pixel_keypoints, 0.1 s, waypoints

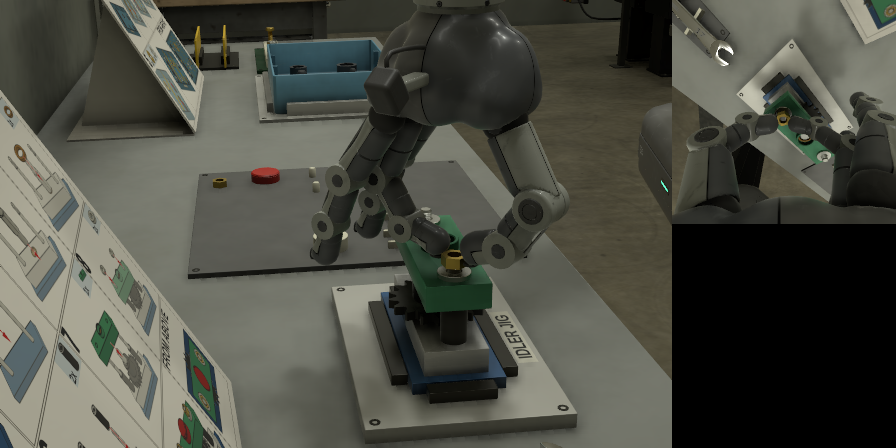R 85 22 680, 3 94 35, -79 -19 58, 11, tips 0 -19 158, 30 94 177, 0 15 160, -30 98 175. Camera 1231, -2 -94 -35

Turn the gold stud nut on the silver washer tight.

R618298499640543510590542488t500498500i500509496m500503500r500508496
